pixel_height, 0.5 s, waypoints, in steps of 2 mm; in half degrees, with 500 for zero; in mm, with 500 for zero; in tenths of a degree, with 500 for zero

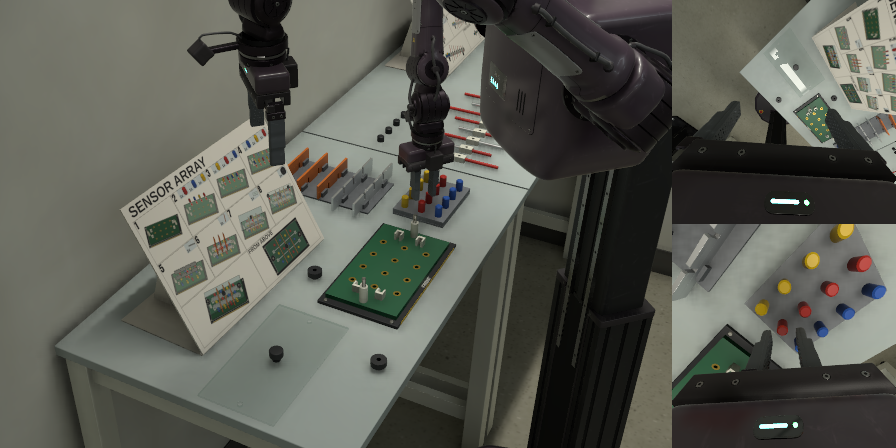R 194 1052 1669, 0 100 0, 91 0 42, 30. L -97 631 1147, 0 100 0, -30 0 95, 110. Base. Camera 1967, 0 56 83, 100 0 0

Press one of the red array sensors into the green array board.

R423195452 L266135668500500500500
